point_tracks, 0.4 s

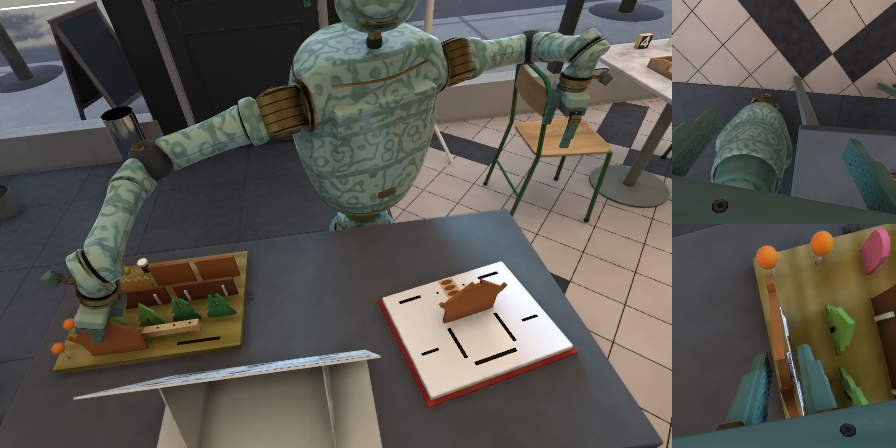R -488 220 796, -34 71 62, -11 -68 72, 24. L 587 -248 1023, 7 72 69, -4 69 -72, 110. Base. Camera 763, -7 -72 -69
0: (97.8, 294.8, 0.722)
1: (96.3, 338.7, 0.780)
2: (103.4, 319.9, 0.812)
10: (571.0, 86.8, 0.940)
11: (564.5, 143.4, 0.976)
12: (546.1, 118.2, 1.070)
base: (0.000, 0.000, 0.000)

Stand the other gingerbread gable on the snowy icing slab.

0: (97.9, 294.5, 0.722)
1: (97.8, 334.7, 0.786)
2: (102.2, 323.1, 0.806)
10: (571.1, 86.8, 0.941)
11: (564.6, 143.5, 0.976)
12: (546.2, 118.2, 1.070)
